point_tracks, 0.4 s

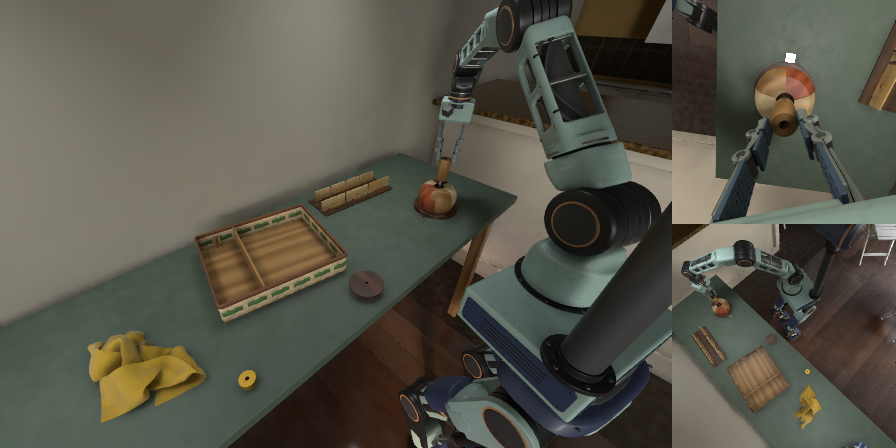R 379 -235 1030, 1 80 60, -92 -23 33, 37. Base. Camera 643, -1 -80 -60
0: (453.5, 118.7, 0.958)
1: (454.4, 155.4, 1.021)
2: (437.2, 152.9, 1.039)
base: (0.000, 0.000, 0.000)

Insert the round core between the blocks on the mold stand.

0: (451.2, 125.6, 0.970)
1: (451.5, 161.3, 1.034)
2: (435.8, 158.8, 1.051)
